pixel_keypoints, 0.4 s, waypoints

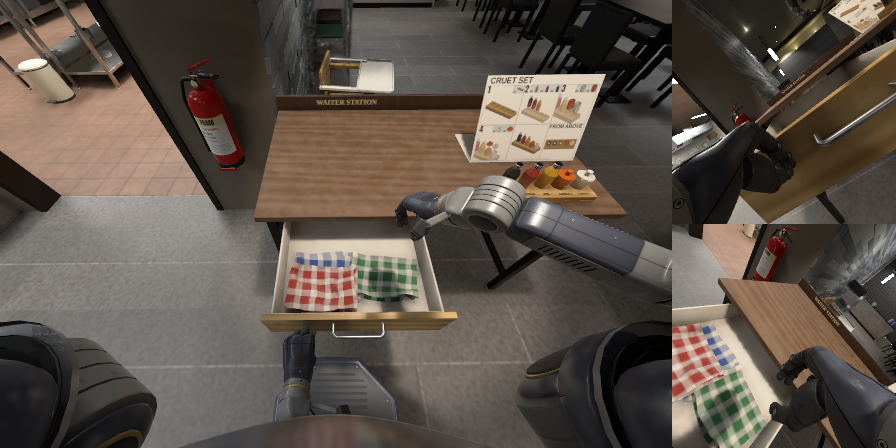R 179 12 593, 0 58 81, -41 -74 53, 32, tips 15 23 124, 24 71 126, 7 70 125, -10 40 66, -21 40 59. L -71 309 666, 0 3 100, 0 100 -3, 0, tips 15 -42 124, 24 -50 126, 6 -50 125, -10 -40 61, -21 -40 54. Base. Head 0 54. Camera 1452, 0 -58 -81

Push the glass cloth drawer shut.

R585457500576516504566496497t500500500i500500500m500500500r500500500l499500500 L470691552475665543475655543t501499499i499502499m500501500r500500499l500500499 B500500500
